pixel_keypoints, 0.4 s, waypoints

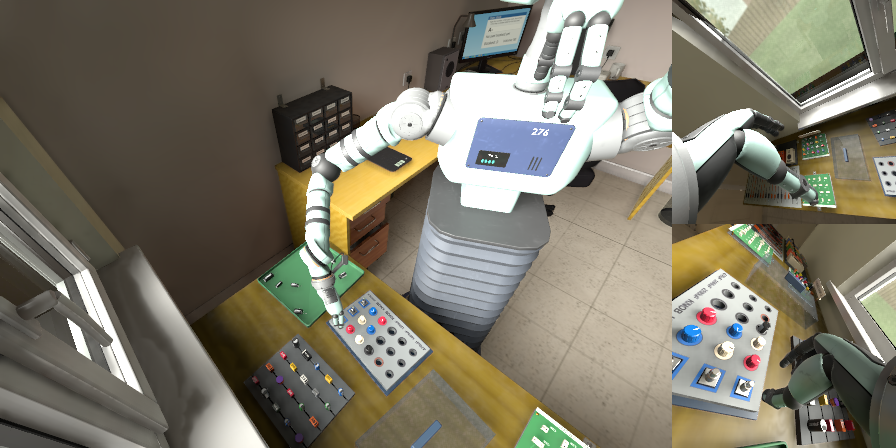R 3 267 874, 8 71 70, 29 65 -70, 24, tips 13 14 104, 13 64 105, 5 37 62. L 223 -142 322, 5 71 70, 30 -68 67, 81, tips 13 10 103, 18 -89 104, 3 -90 105. Base. Camera 875, -5 -71 -70

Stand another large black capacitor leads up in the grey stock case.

R477558604465592575472611575t500500500i500500500m500500500 L779102498704271498720328498 B500500500
